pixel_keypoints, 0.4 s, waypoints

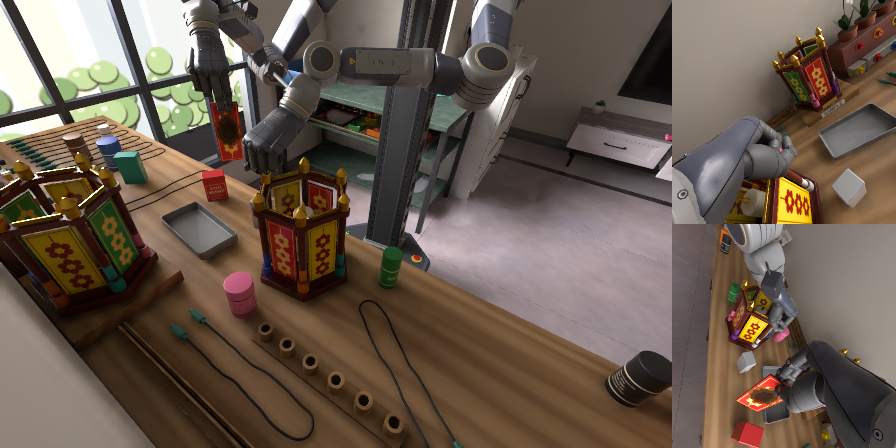R -247 -262 697, -4 77 63, 30 62 -73, 0, tips 15 39 123, 24 50 125, 6 51 125, -10 43 56, -22 42 51. L -151 -97 631, -20 77 61, 63 -38 68, 0, tips 35 -65 102, 19 -44 63, 5 -40 62, -10 -38 57, -22 -38 55. Base. Camera 1307, 4 -77 -64

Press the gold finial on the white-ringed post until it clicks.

R376234497388323498387328498t508549464i490468478m497471477r500500500l501499501 L432332492433416498426420498t501500500m500500502r500501503l500500500 B500500500
